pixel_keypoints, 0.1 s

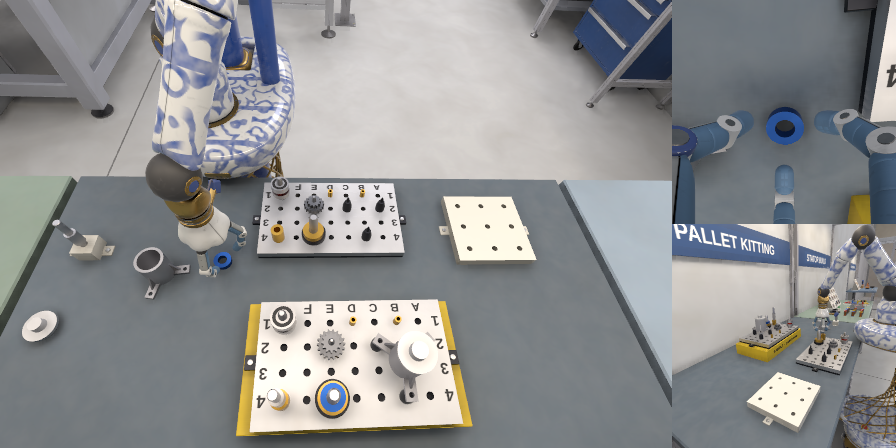R -250 61 682, -6 52 85, 84 49 -24, 58, tips 0 -37 147, 32 19 147, -32 19 147. Base. Camera 1525, 5 -53 -85

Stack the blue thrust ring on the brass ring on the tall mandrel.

R369506519372536515398560518t500500500i500500500m500500500 B500500500
